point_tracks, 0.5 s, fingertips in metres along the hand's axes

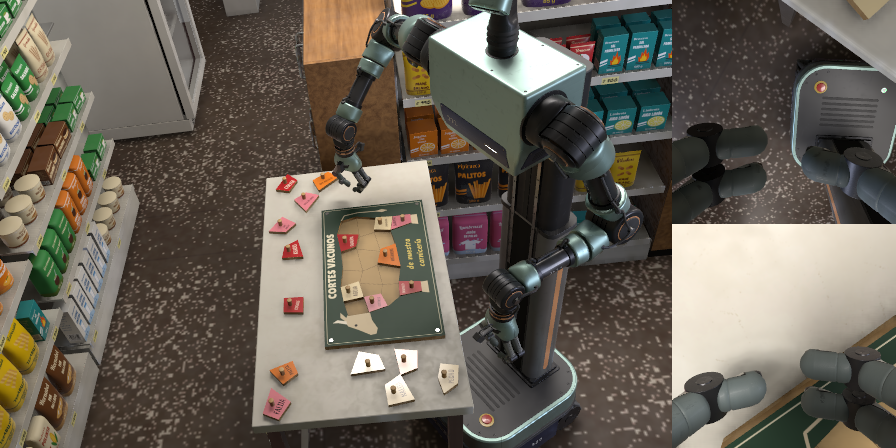R 54 -115 2234, 17 70 70, 82 30 -50, 18, tips 0 -18 129, 12 17 131, -12 17 131. L 400 309 1722, 12 70 70, -52 -55 65, 18, tips 0 18 129, 12 -17 131, -12 -17 131. Base. Camera 2375, -12 -70 -70
0: (346.1, 157.9, 2.150)
1: (347.1, 185.1, 2.243)
2: (357.0, 188.4, 2.225)
3 thumb: (0.000, -0.018, 0.129)
4 index: (0.012, 0.017, 0.131)
5 middle: (-0.012, 0.017, 0.131)
10: (500.5, 319.5, 1.638)
11: (493.3, 344.2, 1.734)
12: (503.7, 354.5, 1.710)
13 thumb: (0.000, 0.018, 0.129)
14 index: (0.012, -0.017, 0.131)
15 middle: (-0.012, -0.017, 0.131)
base: (0.000, 0.000, 0.000)

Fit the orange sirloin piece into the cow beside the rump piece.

0: (320.4, 142.4, 2.221)
1: (321.9, 168.5, 2.317)
2: (329.5, 173.4, 2.295)
5 middle: (-0.012, 0.017, 0.130)
10: (500.3, 319.4, 1.638)
11: (493.1, 344.0, 1.735)
12: (503.6, 354.5, 1.710)
